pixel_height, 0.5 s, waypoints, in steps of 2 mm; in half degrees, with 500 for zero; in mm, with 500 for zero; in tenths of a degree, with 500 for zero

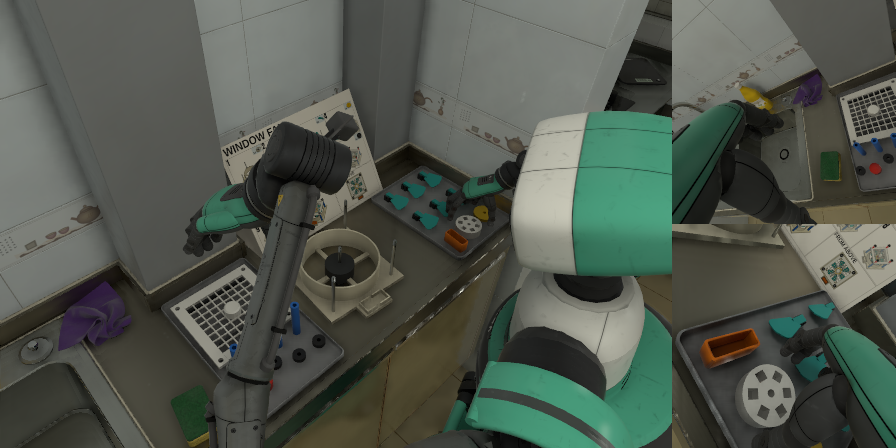R 353 896 976, 0 100 -1, -96 0 29, 86, tips 15 -4 124, 24 97 126, 6 97 126, -10 40 66, -22 39 59. L -108 472 446, 0 100 0, 87 0 -49, 96, tips 15 12 123, 21 -106 124, 4 -106 125, -13 -107 122, -28 -104 102. Base. Camera 1719, 0 69 73, 100 -1 0

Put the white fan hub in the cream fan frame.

R468222402500500500499t500502500i500500500m500500500r500500500l500500501 L248252623 B500500500
